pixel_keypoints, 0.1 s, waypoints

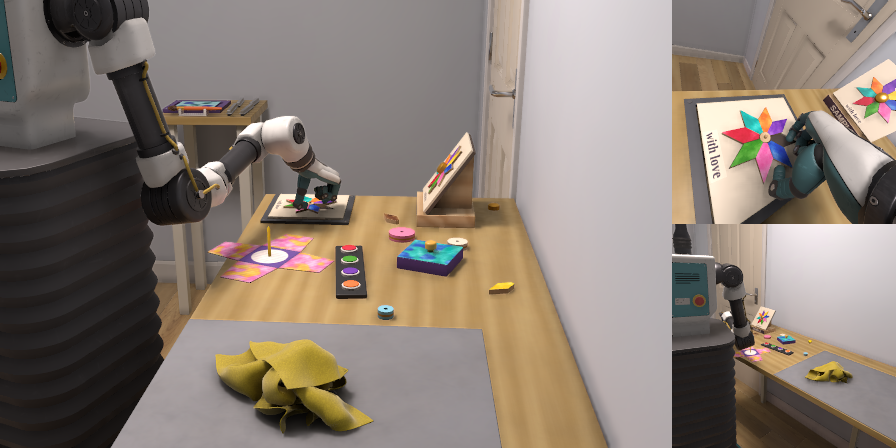R -46 -37 1762, -8 89 45, 79 -22 57, 25, tips 16 18 107, 17 73 108, 7 43 70, -10 40 62, -22 40 55. Base. Camera 568, -1 -94 -33

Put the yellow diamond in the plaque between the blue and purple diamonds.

R488388487478466488491461486t500503500i500500500m500500504r500500502l501499505 B500500500
